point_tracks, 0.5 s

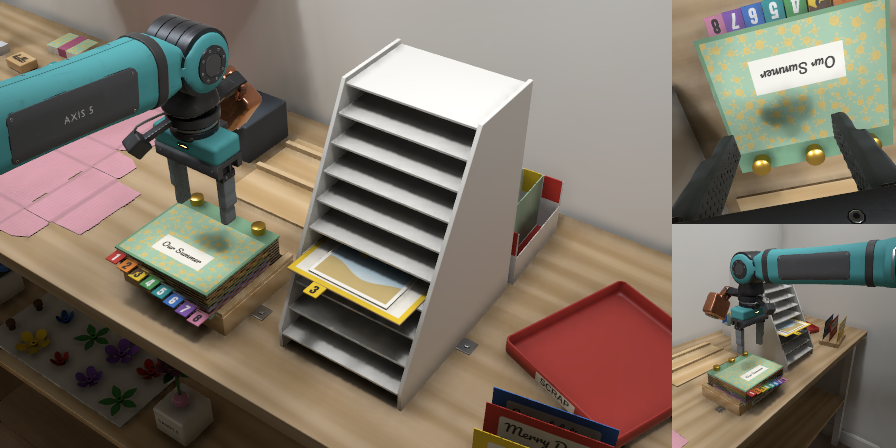R -177 -28 1217, 2 78 62, -81 -36 47, 72. Base. Camera 884, -2 -78 -62
0: (193.9, 127.2, 1.142)
1: (229.6, 214.3, 1.195)
2: (179.5, 190.9, 1.239)
base: (0.000, 0.000, 0.000)

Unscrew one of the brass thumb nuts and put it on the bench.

0: (251.4, 152.5, 1.195)
1: (272.2, 229.4, 1.258)
2: (244.5, 216.6, 1.282)
